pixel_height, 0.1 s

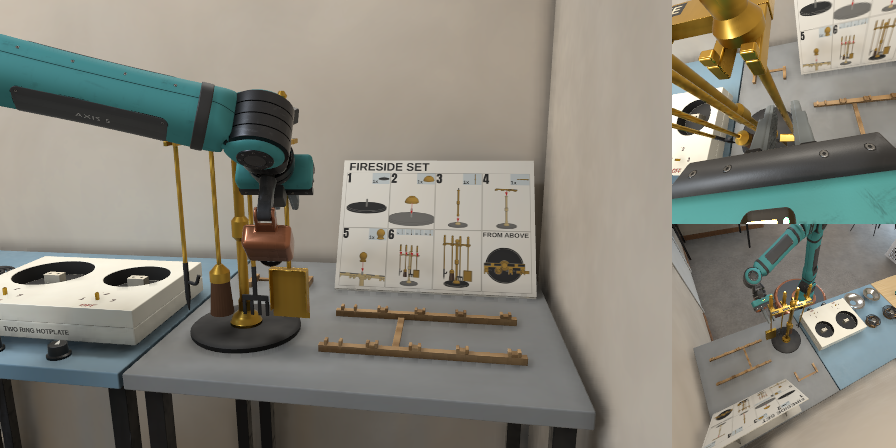R -87 178 927, 6 58 81, 100 1 -8, 20. Base. Camera 425, 0 23 97, 100 2 0

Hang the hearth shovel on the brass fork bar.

R284201248 B500500500
